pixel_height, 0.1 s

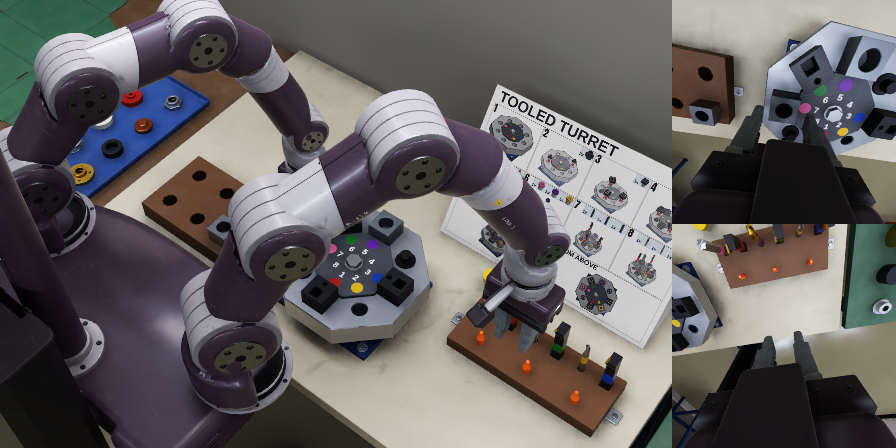R 207 1104 696, -1 100 0, 77 1 -64, 28. L -89 1215 1007, 0 100 0, 77 0 -64, 58. Base. Camera 1362, -3 77 63, 100 4 0

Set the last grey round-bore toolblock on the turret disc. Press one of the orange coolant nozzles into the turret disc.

R551339223500500499500 L301212156500500501501 B500500500
